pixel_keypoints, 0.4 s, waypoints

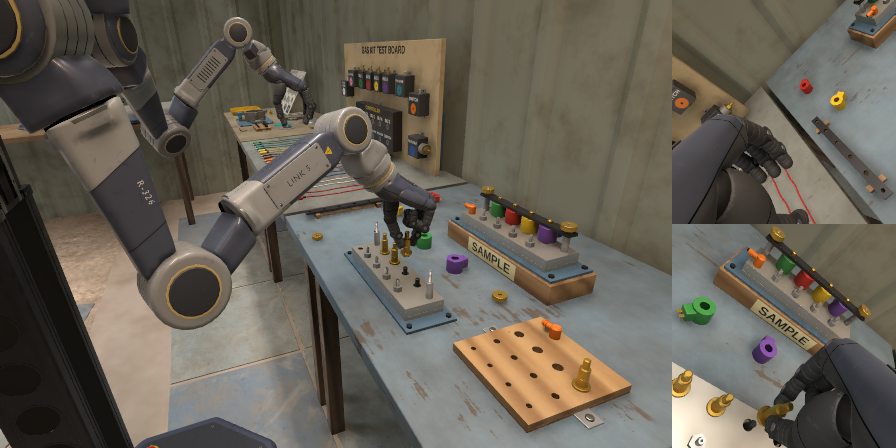R 126 29 716, 6 91 41, 96 -17 24, 1, tips 16 36 124, 16 58 125, 7 45 62, -10 42 56, -22 42 51. L -105 -267 1036, 5 91 41, -99 11 -12, 39, tips 15 -20 124, 21 -75 125, 4 -74 125, -12 -75 122, -27 -77 109. Base. Camera 425, -5 -91 -41

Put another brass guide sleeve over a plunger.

R570432502565529504573527502t502515495i503486495m500499501r500499501l500500500 L454270501447345500470342500t500500500i500500500m500500500l500500500 B500500500
